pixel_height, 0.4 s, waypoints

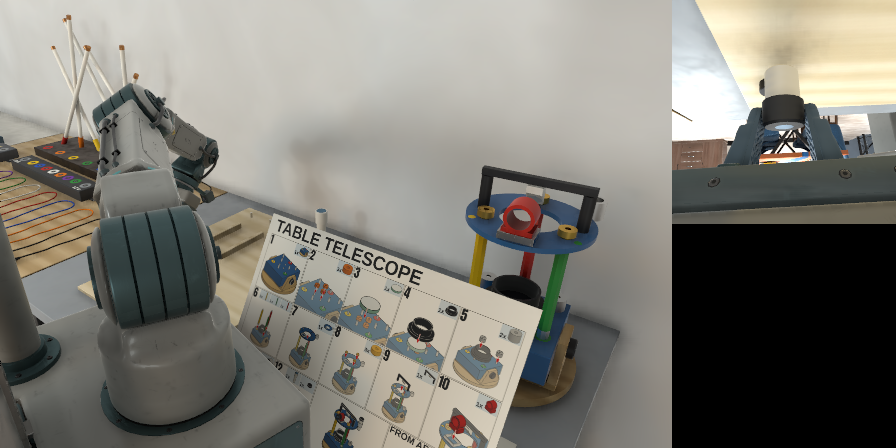R -397 545 1002, -38 71 -59, 84 1 -54, 35. Base. Camera 619, 0 45 89, 100 -1 0

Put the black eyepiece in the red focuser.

R194199185500500500491 B500500500
